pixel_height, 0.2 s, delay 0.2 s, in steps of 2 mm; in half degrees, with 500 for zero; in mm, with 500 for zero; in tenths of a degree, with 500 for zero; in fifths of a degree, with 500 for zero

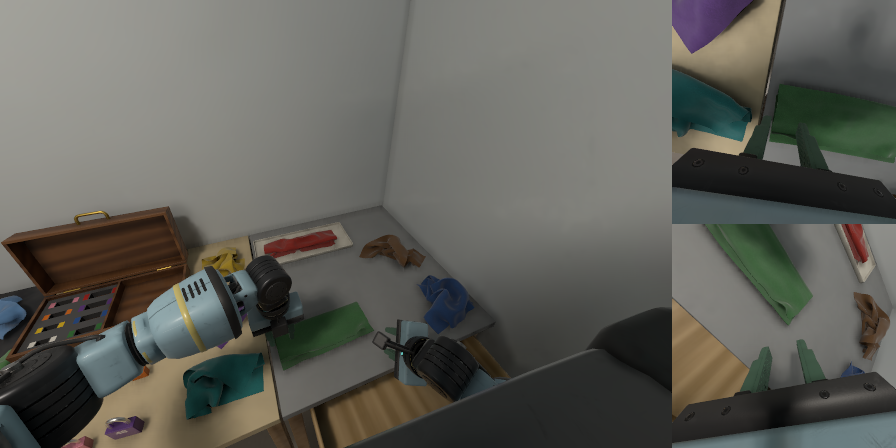R 129 583 306, -23 76 61, 12 -60 79, 36. L -131 581 317, -1 100 0, 92 1 38, 36. Base. Head -17 37. Camera 1458, 0 60 80, 100 0 0

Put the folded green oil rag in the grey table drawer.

R379327440479522509500 L280336438 B500500500
